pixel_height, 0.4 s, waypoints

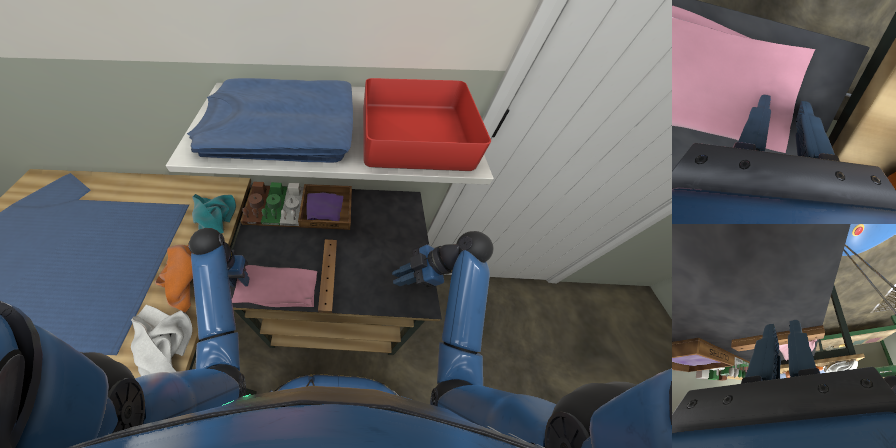R 177 705 318, -60 80 3, -5 0 -100, 15. L -299 781 343, 6 100 0, -100 6 2, 32. Head 3 54. Camera 795, 0 81 58, 100 0 0

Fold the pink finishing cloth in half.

R398277089500500500500 L239280011499500498487 E501500
